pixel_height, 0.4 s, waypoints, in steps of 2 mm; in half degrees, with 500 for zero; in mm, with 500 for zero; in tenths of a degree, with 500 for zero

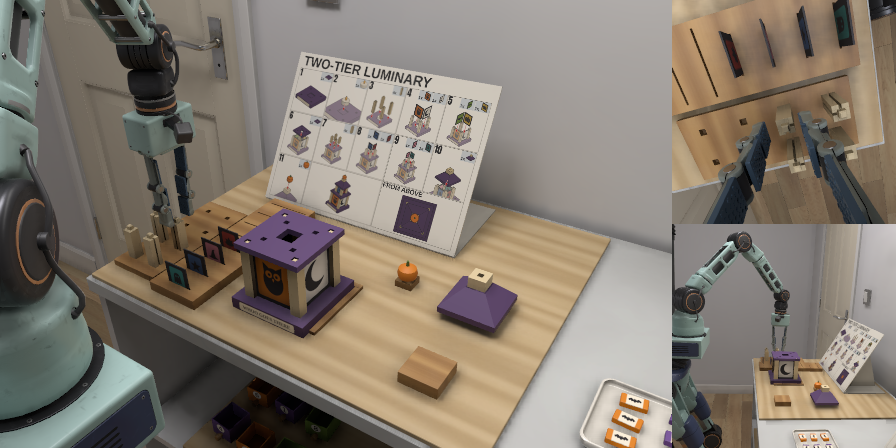R -292 545 946, 0 100 0, -56 0 -83, 34. Base. Camera 1447, -1 53 85, 100 3 0

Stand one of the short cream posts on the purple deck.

R177219439500500500500 B500500500
